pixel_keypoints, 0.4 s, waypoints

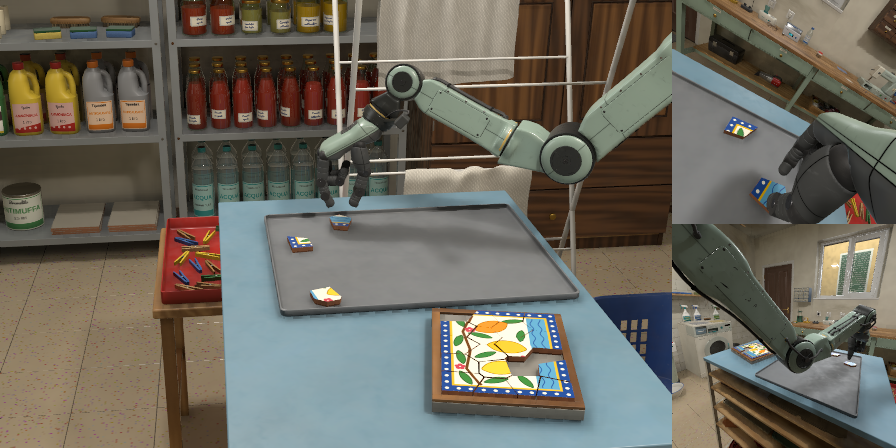R 12 -51 1893, 0 95 30, -100 0 0, 14, tips 19 33 149, 21 80 150, 8 52 90, -13 48 79. Base. Camera 758, 1 -92 -39

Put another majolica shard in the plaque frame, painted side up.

R503376503511464504494464504t500500500i500499500m500500500r500500500 B500500500
